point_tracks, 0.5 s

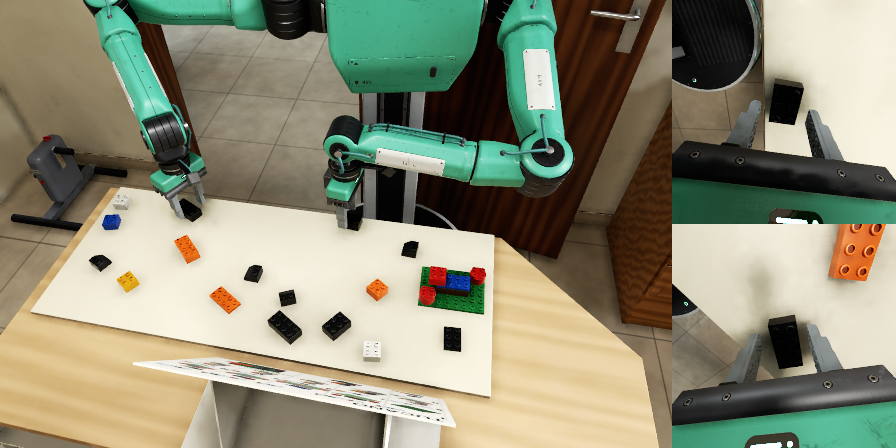R -340 -42 1200, 5 68 73, -64 58 -50, 52. L 25 -23 1159, 4 69 72, -34 69 -64, 52. Base. Camera 877, -5 -68 -73
0: (174.9, 165.6, 1.113)
1: (200.9, 196.4, 1.218)
2: (176.9, 213.7, 1.182)
10: (344.6, 172.2, 1.072)
11: (340.7, 223.7, 1.136)
12: (351.1, 202.1, 1.182)
base: (0.000, 0.000, 0.000)

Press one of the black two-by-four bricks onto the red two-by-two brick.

0: (175.2, 165.6, 1.113)
1: (192.5, 202.8, 1.205)
2: (185.7, 207.6, 1.195)
10: (344.5, 172.3, 1.071)
11: (343.8, 217.6, 1.148)
12: (348.4, 208.1, 1.168)
